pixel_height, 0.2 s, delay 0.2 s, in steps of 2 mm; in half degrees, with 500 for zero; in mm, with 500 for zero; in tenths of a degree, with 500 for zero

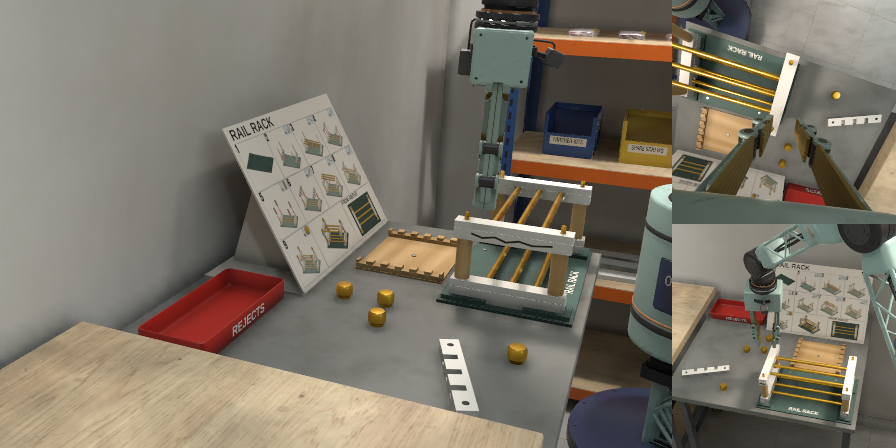R 240 315 1113, -2 100 -1, -24 -1 -97, 45. Base. Camera 1316, 1 32 95, 100 -3 0

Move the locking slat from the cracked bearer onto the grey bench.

R516200491500517497500 B500500500
